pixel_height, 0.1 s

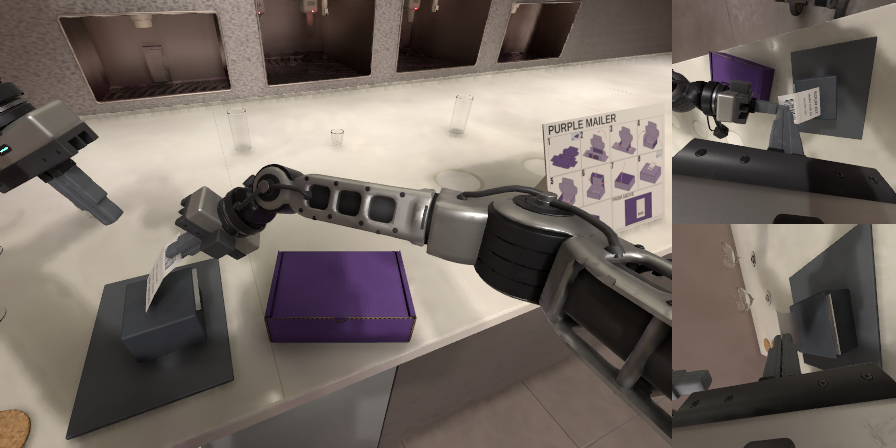R -247 331 353, -84 54 1, 52 82 23, 0. L -286 229 313, 41 91 3, -91 41 0, 0. Base. Head -1 38. Camera 509, 0 62 79, 100 0 0

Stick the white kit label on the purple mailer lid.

R168237206500500500501 L107212281500500500500 B500500500
